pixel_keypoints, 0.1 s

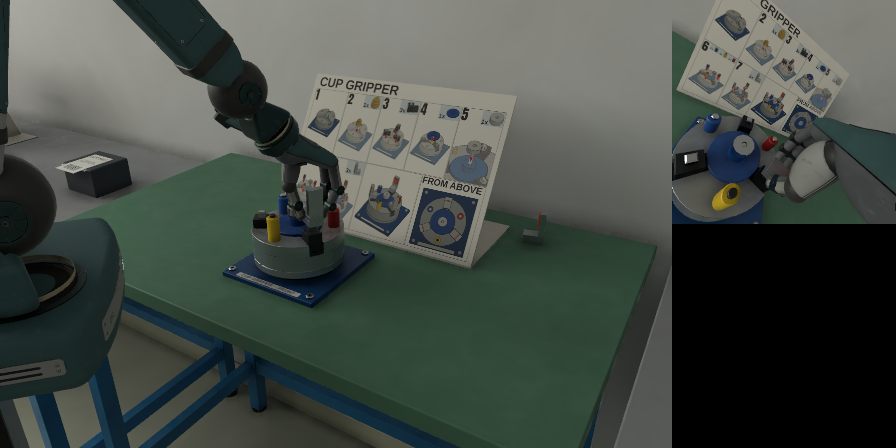R -39 -22 904, -1 89 47, 86 -23 46, 18, tips 16 30 124, 23 64 125, 7 63 125. Base. Camera 505, -3 -90 -43

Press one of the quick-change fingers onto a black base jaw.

R474372503468483506481478498t502524491i499487496m499488495 B500500500
